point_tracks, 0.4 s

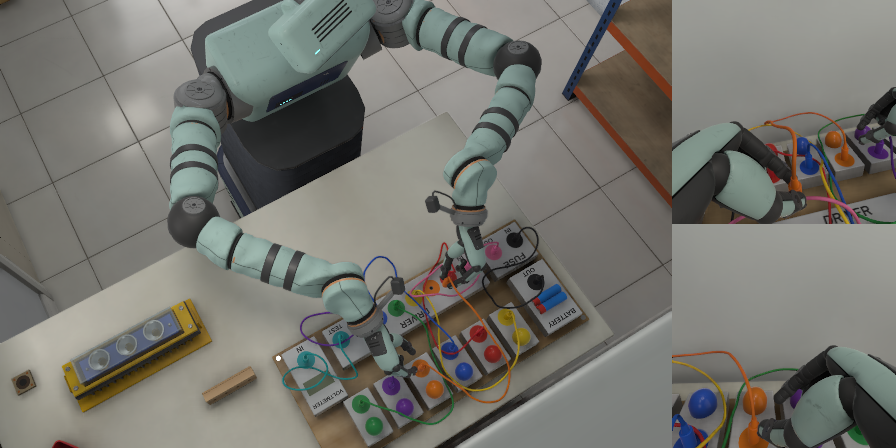R 136 246 1232, 63 30 72, 3 91 -41, 10, tips 12 23 104, 13 55 105, 6 37 57. L 208 103 1256, -46 68 57, -65 -70 30, 2, tips 11 -28 104, 14 -48 106, 6 -37 55. Base. Camera 2180, -1 -39 -92
0: (371.1, 348.3, 1.146)
1: (410.2, 351.2, 1.238)
2: (411.4, 367.9, 1.226)
3: (0.012, 0.023, 0.104)
4: (0.013, 0.055, 0.105)
5: (0.006, 0.037, 0.057)
10: (486.7, 235.3, 1.188)
11: (444.0, 274.7, 1.260)
12: (452.3, 283.3, 1.253)
13: (0.011, -0.028, 0.104)
14: (0.014, -0.048, 0.106)
15: (0.006, -0.037, 0.055)
base: (0.000, 0.000, 0.000)

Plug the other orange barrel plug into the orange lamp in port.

0: (367.7, 324.4, 1.124)
1: (404.2, 319.1, 1.223)
2: (409.2, 335.4, 1.211)
3: (0.013, 0.023, 0.105)
5: (0.006, 0.037, 0.062)
10: (474.2, 232.5, 1.217)
11: (433.7, 271.1, 1.290)
12: (441.0, 278.8, 1.284)
13: (0.012, -0.034, 0.103)
14: (0.014, -0.042, 0.104)
